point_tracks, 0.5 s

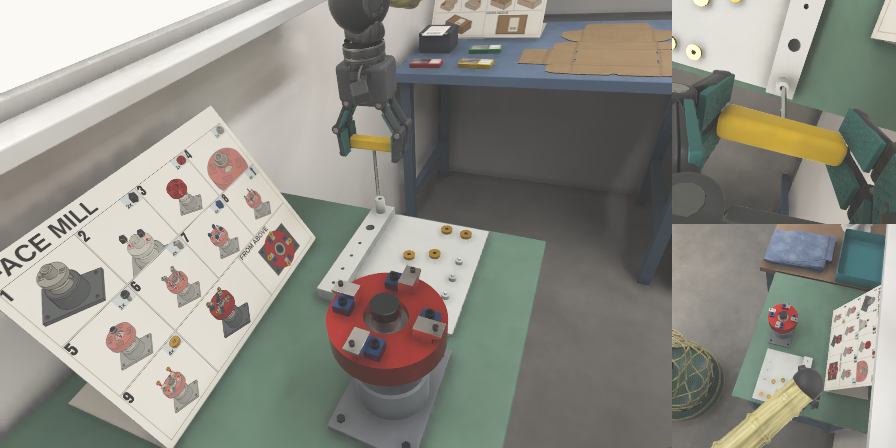R 64 -133 743, 14 79 60, -88 -18 44, 83. Base. Camera 522, -14 -78 -61
0: (365.7, 76.6, 0.670)
1: (400.8, 148.8, 0.720)
2: (345.8, 142.8, 0.765)
base: (0.000, 0.000, 0.000)

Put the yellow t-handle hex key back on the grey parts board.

0: (365.8, 79.7, 0.671)
1: (398.3, 150.9, 0.724)
2: (348.7, 145.6, 0.764)
